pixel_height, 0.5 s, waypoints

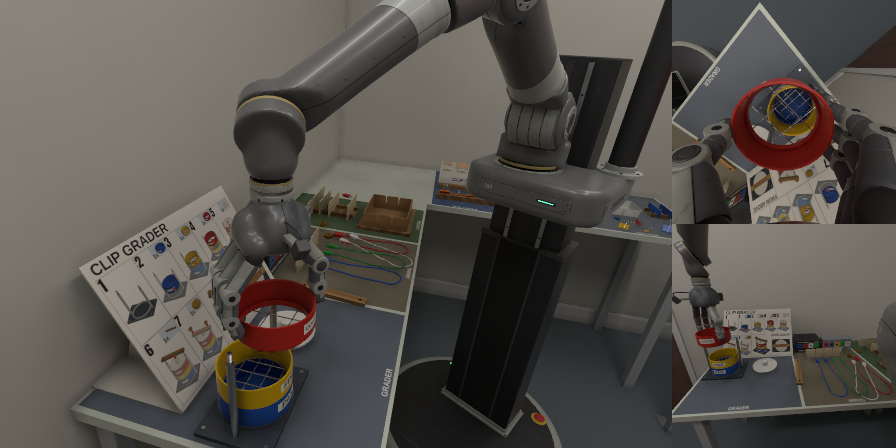R -78 372 507, 0 100 0, -88 0 -48, 123, tips 0 -76 176, 30 65 179, 0 70 178, -30 65 179. Base. Camera 601, 2 42 91, 100 -5 0

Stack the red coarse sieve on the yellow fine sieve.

R250289244500503500486t500516502i500493501m500485501r500494500 B500500500
